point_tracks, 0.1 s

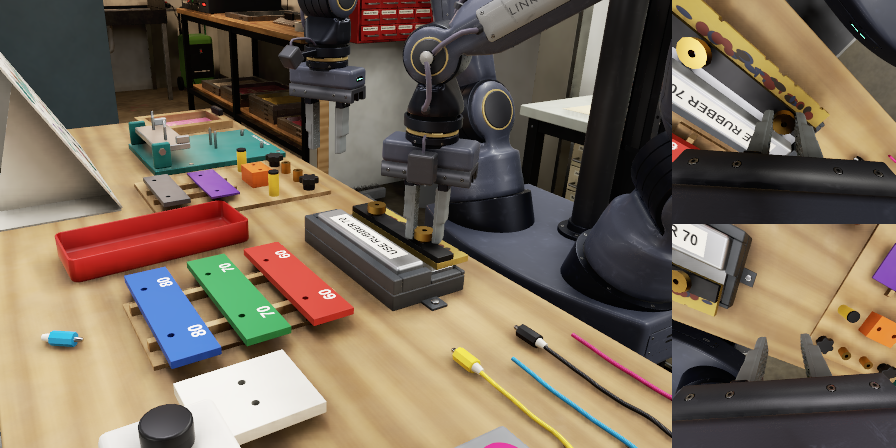R -14 -129 976, -1 92 39, -86 -21 46, 38. L 115 8 790, -1 92 40, 92 17 -36, 24. Base. Camera 1243, 1 -92 -40
0: (326.2, 65.5, 0.928)
1: (341.9, 144.8, 0.962)
2: (310.9, 139.6, 0.989)
10: (430.6, 139.0, 0.742)
11: (440.4, 232.3, 0.782)
12: (407.4, 226.4, 0.797)
base: (0.000, 0.000, 0.000)

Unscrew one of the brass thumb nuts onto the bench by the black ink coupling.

0: (326.3, 65.4, 0.928)
1: (342.0, 144.7, 0.962)
2: (310.9, 139.5, 0.989)
10: (430.2, 139.5, 0.742)
11: (430.9, 229.4, 0.791)
12: (415.8, 230.1, 0.788)
